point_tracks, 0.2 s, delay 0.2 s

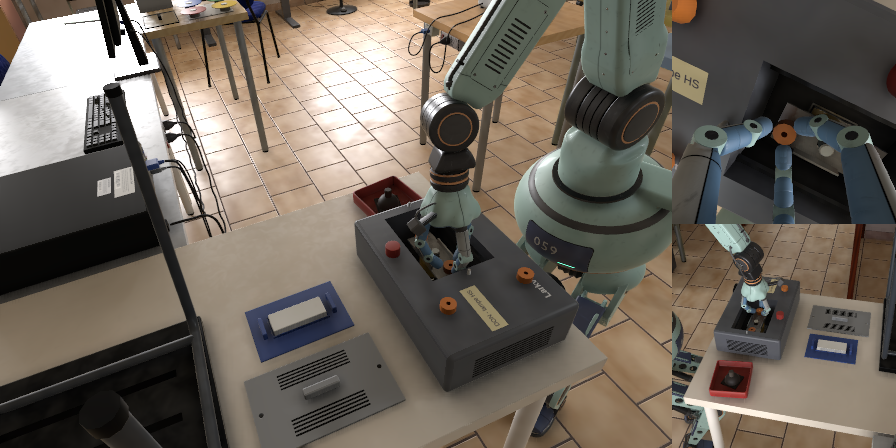R 201 66 790, 14 86 49, -24 -45 86, 27, tips 0 -22 146, 18 10 146, -18 10 146. Base. Camera 664, -9 -75 -65
0: (448.6, 199.6, 0.732)
1: (455.9, 267.5, 0.770)
2: (443.6, 253.8, 0.810)
3: (0.000, -0.022, 0.146)
4: (0.018, 0.010, 0.146)
5: (-0.018, 0.010, 0.146)
base: (0.000, 0.000, 0.000)

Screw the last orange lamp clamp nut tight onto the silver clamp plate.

0: (438.8, 208.3, 0.724)
1: (462.8, 263.2, 0.781)
2: (435.1, 261.6, 0.803)
3: (0.000, -0.021, 0.146)
